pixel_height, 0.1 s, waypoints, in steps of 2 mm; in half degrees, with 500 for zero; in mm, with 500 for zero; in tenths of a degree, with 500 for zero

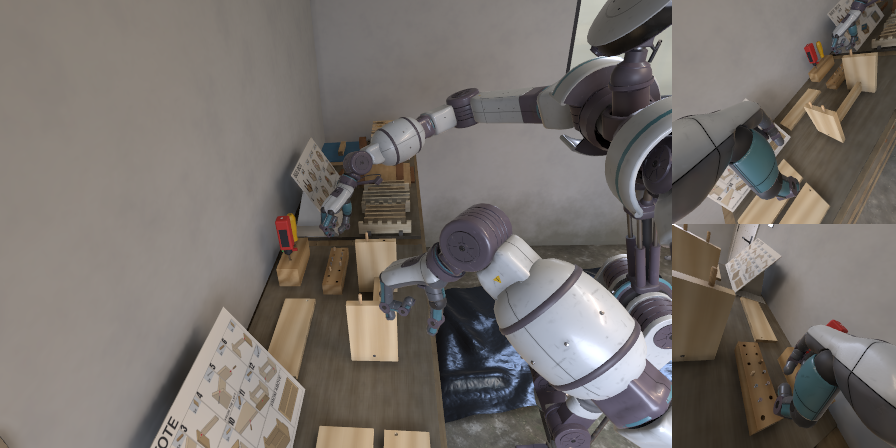R -71 749 1252, -10 99 -12, -73 -16 -67, 7, tips 24 39 133, 26 77 136, 9 54 93. L 87 568 621, 0 100 0, 84 0 -55, 41, tips 22 -16 154, 22 -100 155, 9 -54 93. Base. Camera 1704, -5 49 87, 100 9 0

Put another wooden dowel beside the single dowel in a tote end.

R331240457501509501501t500499500i500499500m500500500 L409317568501500500501t500500500i501501500m500500500 B499500500
